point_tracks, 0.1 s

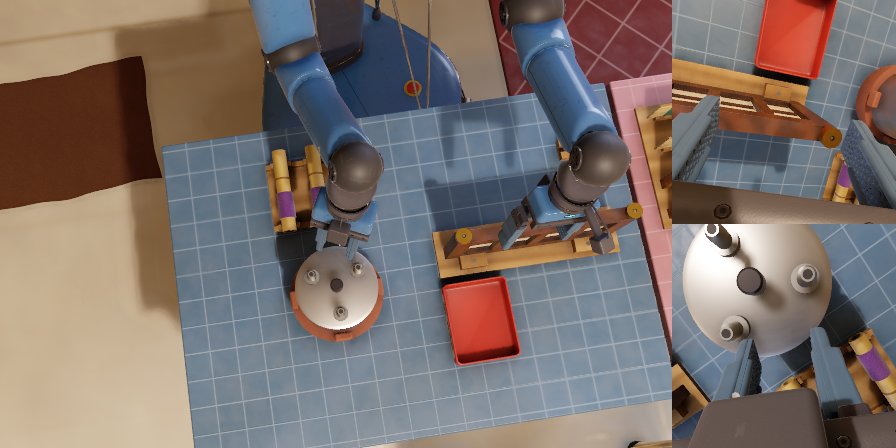R 1 35 1304, -12 52 84, -96 -28 3, 41. L 316 16 1243, -17 46 87, -96 14 -26, 94. Camera 1485, 0 -21 -98
0: (345.2, 205.1, 1.203)
1: (352.9, 249.2, 1.303)
2: (318.0, 238.8, 1.305)
10: (566.3, 195.7, 1.139)
11: (501.7, 238.1, 1.229)
12: (565.6, 228.0, 1.258)

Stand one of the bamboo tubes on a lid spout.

0: (335.4, 191.2, 1.240)
1: (347.6, 228.6, 1.346)
2: (312.7, 223.3, 1.346)
10: (566.0, 195.6, 1.139)
11: (501.5, 238.0, 1.228)
12: (565.4, 228.0, 1.258)
